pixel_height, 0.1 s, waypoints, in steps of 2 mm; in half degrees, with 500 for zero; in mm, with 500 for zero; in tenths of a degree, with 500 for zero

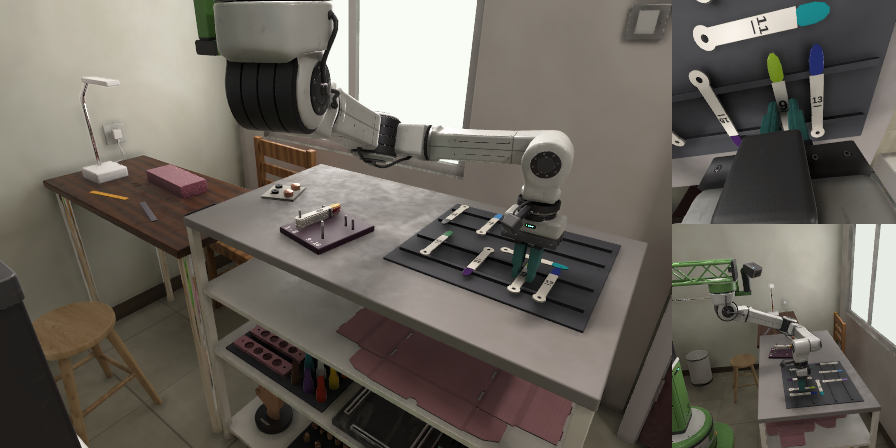R 353 446 699, 0 100 0, 78 0 -62, 15. Base. Camera 1321, -1 44 90, 100 1 0

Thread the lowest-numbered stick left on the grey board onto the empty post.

R524267442500500500495 B500500500
